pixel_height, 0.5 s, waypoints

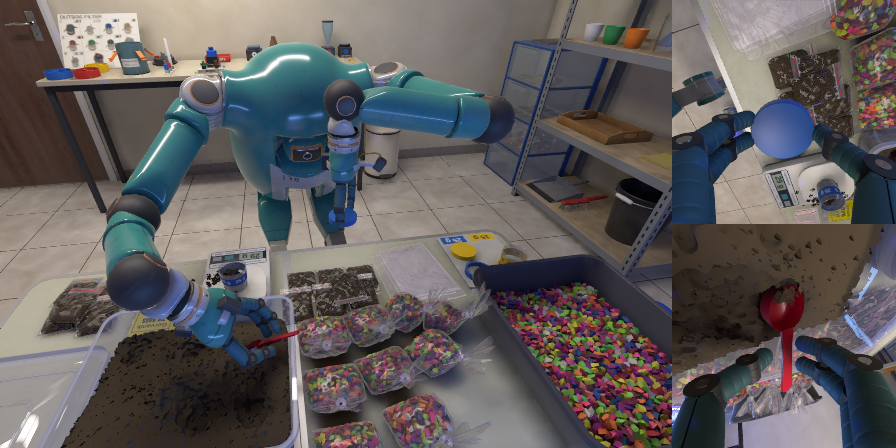R -118 499 384, 59 78 21, -9 -20 98, 21, tips 0 -19 145, 12 19 146, -12 18 147. L 13 404 634, 0 100 0, -15 0 -99, 53, tips 0 35 145, 12 -35 146, -12 -35 147. Base. Camera 576, 0 56 83, 100 1 0

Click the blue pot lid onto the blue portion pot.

R268339077t500501500i500501500m500500500 L342212172500500500485t500485497i500513498m500514498 B500500500
